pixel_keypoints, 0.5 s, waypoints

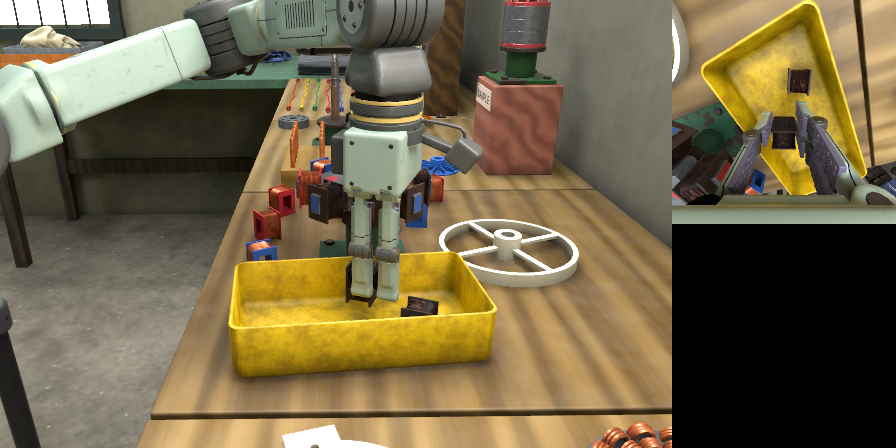R 45 46 576, 0 92 39, -35 37 -86, 29. Base. Camera 328, -1 -92 -38

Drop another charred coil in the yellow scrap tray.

R546431518549588509537615524
